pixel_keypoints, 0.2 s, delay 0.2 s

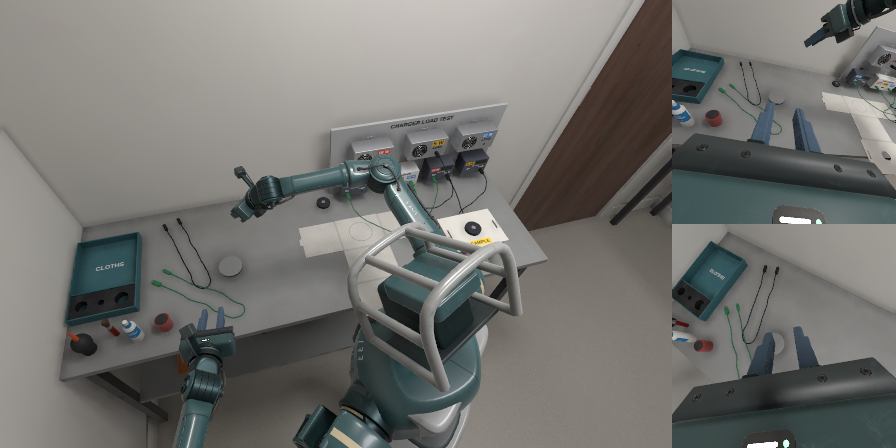R -291 -41 1132, -58 21 78, 49 -68 55, 28. L -297 218 915, -17 -49 85, 98 -12 13, 27. Base. Camera 1139, 3 -61 -79

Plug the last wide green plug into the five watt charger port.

R419462500 L370690500387631500367635500 B535536520
